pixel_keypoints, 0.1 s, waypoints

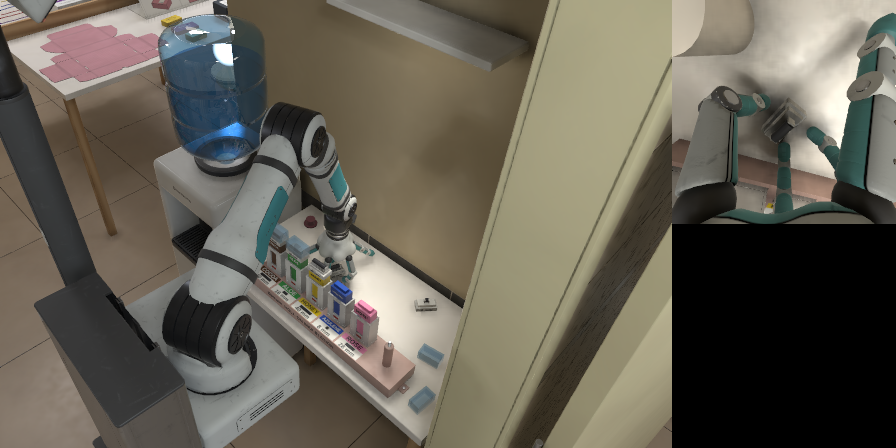R -4 126 1583, -5 69 72, 18 71 -68, 62, tips 0 -39 146, 111 -36 131, 23 32 147, -23 32 146, -113 -36 129. Base. Camera 1185, 3 -74 -68

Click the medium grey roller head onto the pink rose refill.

R500524502495553500500583504t500504500i502499498m497496500r502496500l500500500 B500500500
